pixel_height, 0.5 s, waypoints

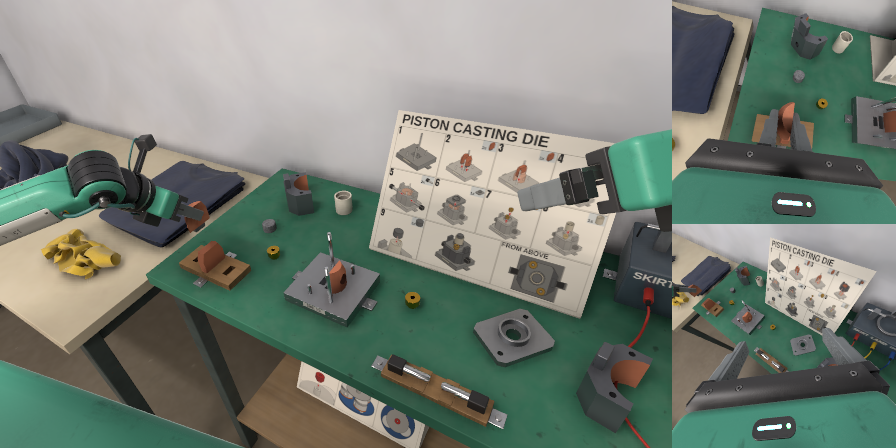R 218 231 330, -15 66 74, 98 -1 20, 110. L -331 474 681, 34 75 56, 85 0 -52, 18. Base. Camera 622, -5 61 79, 100 9 0

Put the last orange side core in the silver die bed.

R591185390500500500500 L277236121501500500482 B500500500
